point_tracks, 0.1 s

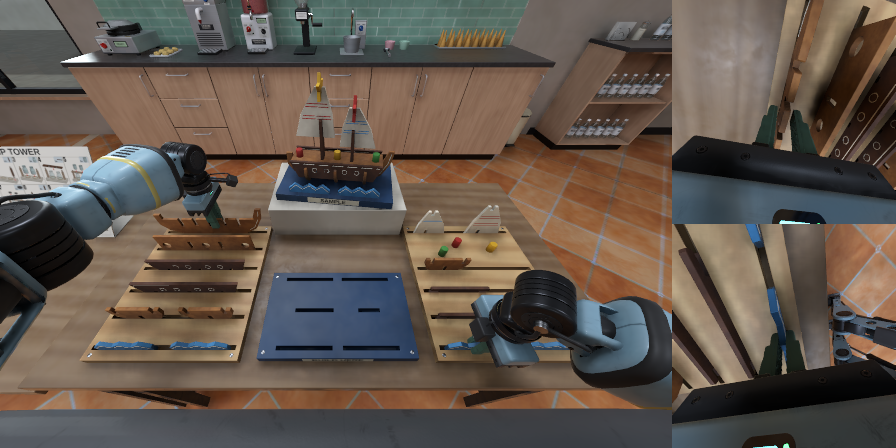R 295 255 483, -1 68 73, 0 73 -68, 8. L -355 -9 685, -1 69 72, 0 72 -69, 20. Base. Head 0 47. Camera 545, 0 -68 -73
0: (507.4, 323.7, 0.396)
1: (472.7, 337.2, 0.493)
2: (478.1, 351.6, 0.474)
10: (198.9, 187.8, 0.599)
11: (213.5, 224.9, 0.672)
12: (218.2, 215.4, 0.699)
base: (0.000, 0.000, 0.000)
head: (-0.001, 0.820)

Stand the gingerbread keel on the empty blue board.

0: (507.2, 324.0, 0.396)
1: (473.3, 339.4, 0.490)
2: (477.2, 349.8, 0.477)
10: (199.6, 189.0, 0.601)
11: (215.2, 223.4, 0.682)
12: (217.6, 218.6, 0.695)
